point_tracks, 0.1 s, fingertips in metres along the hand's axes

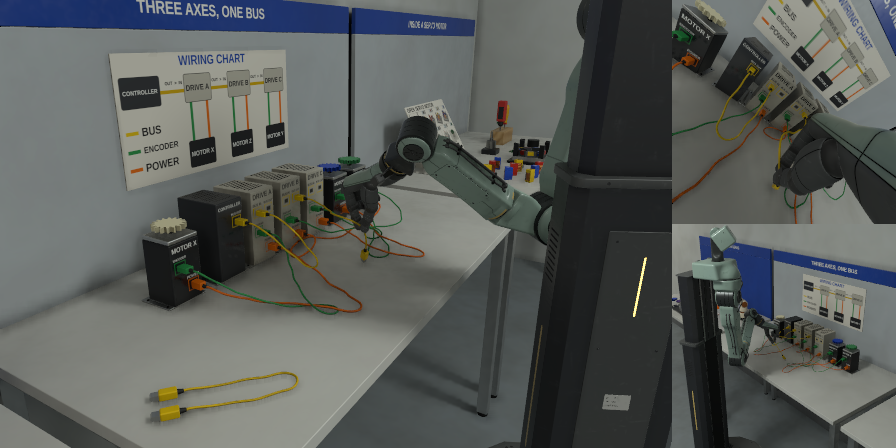R 58 -1 1196, 1 86 50, -69 -36 63, 0, tips 20 48 149, 22 63 150, 8 54 75, -14 52 67. Base. Camera 521, 0 -95 -32
0: (361.4, 174.3, 1.136)
1: (363.8, 224.3, 1.190)
2: (357.4, 221.1, 1.203)
3 thumb: (0.020, 0.048, 0.149)
4 index: (0.022, 0.063, 0.150)
5 middle: (0.008, 0.054, 0.075)
6 ring: (-0.014, 0.052, 0.067)
base: (0.000, 0.000, 0.000)

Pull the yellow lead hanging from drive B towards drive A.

0: (356.9, 174.9, 1.136)
1: (361.4, 225.2, 1.188)
2: (356.3, 221.7, 1.202)
3 thumb: (0.021, 0.063, 0.144)
4 index: (0.025, 0.048, 0.145)
